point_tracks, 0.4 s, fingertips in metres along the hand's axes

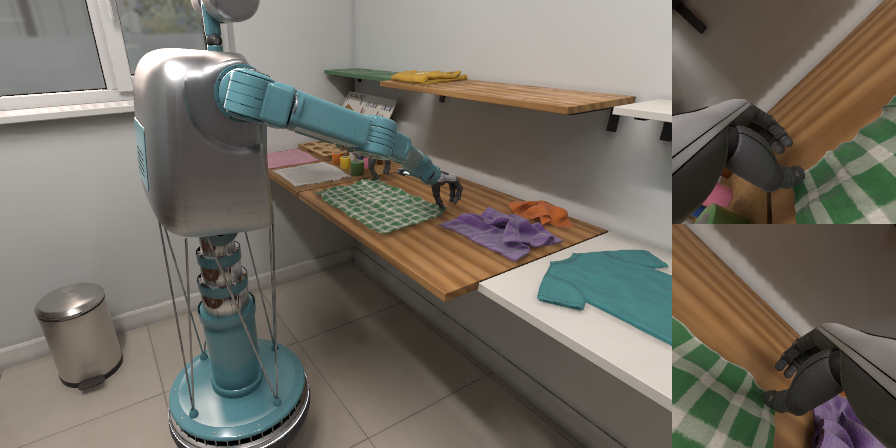R 365 -72 1384, 26 81 52, 83 -46 32, 30, tips 15 24 125, 21 69 125, 4 70 125. L 180 -202 1682, 27 81 52, -83 47 -31, 30, tips 15 -24 124, 21 -69 126, 4 -70 126. Base. Camera 1328, -2 -91 -41
0: (441.6, 168.8, 1.322)
1: (440.6, 204.5, 1.376)
2: (452.0, 197.6, 1.392)
3 thumb: (0.015, 0.024, 0.125)
4 index: (0.021, 0.069, 0.125)
5 middle: (0.004, 0.070, 0.125)
10: (373.7, 145.1, 1.620)
11: (375.2, 175.2, 1.674)
12: (385.2, 169.8, 1.690)
13 thumb: (0.015, -0.024, 0.124)
14 index: (0.021, -0.069, 0.126)
15 middle: (0.004, -0.070, 0.126)
base: (0.000, 0.000, 0.000)

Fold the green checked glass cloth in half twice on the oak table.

0: (443.0, 169.1, 1.326)
1: (443.0, 204.3, 1.382)
2: (454.3, 196.9, 1.397)
10: (375.0, 145.1, 1.624)
11: (377.1, 175.0, 1.679)
12: (387.1, 169.2, 1.695)
13 thumb: (0.016, -0.024, 0.124)
14 index: (0.021, -0.070, 0.126)
